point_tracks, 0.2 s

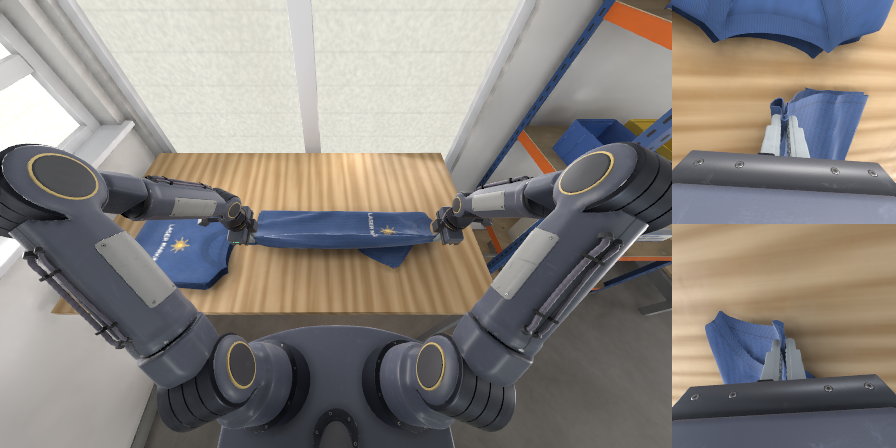R 347 46 806, 0 42 91, 0 91 -43, 5. L -284 46 789, 0 43 90, 0 -90 43, 8. Base. Head 0 54. Camera 754, 0 -58 -81
0: (451.9, 221.3, 0.698)
1: (435.4, 233.0, 0.811)
2: (436.7, 239.7, 0.801)
10: (237.0, 221.2, 0.680)
11: (251.1, 232.9, 0.795)
12: (249.8, 240.5, 0.783)
base: (0.000, 0.000, 0.000)
head: (0.000, 0.950)

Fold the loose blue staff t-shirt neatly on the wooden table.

0: (451.1, 230.3, 0.701)
1: (434.7, 240.8, 0.814)
2: (435.8, 246.3, 0.806)
10: (238.0, 232.1, 0.685)
11: (251.9, 241.8, 0.800)
12: (250.8, 248.6, 0.790)
head: (-0.001, 0.949)
